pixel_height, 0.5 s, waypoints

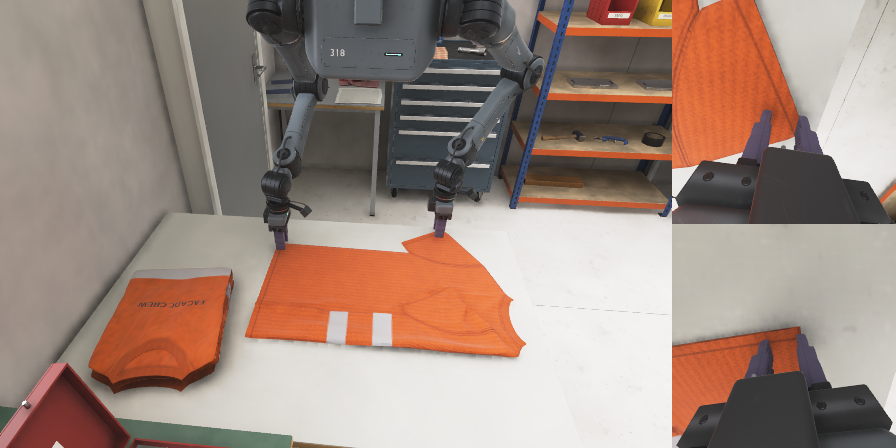R -173 843 1084, 0 100 0, 10 0 99, 32. L 329 843 1143, 0 100 0, 11 0 99, 32. Base. Camera 869, 0 58 81, 100 0 0

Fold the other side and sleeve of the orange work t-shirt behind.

R281244012500500500500 L437232013 B500500500
